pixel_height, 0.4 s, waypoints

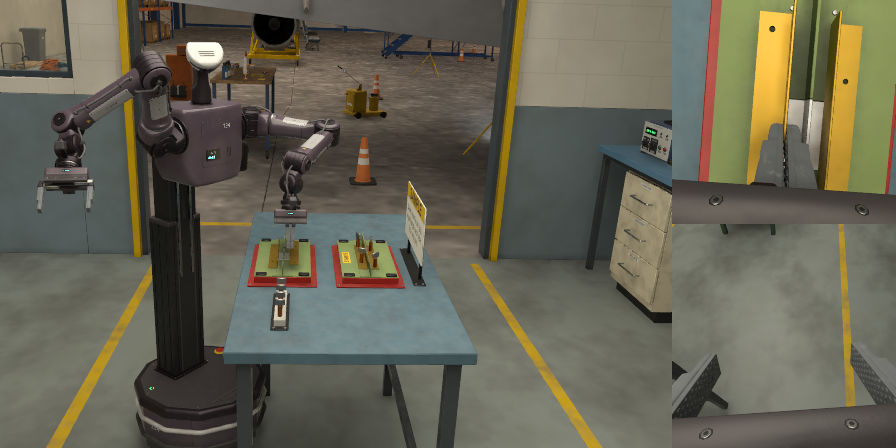R -705 538 1694, 17 60 -78, -97 -1 -22, 110. L -130 781 2113, 1 94 -34, -100 0 -5, 2. Base. Camera 853, 1 31 95, 100 -3 0

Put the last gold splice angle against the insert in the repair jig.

R064206315500500500500 L289247061499500499498 B500500500
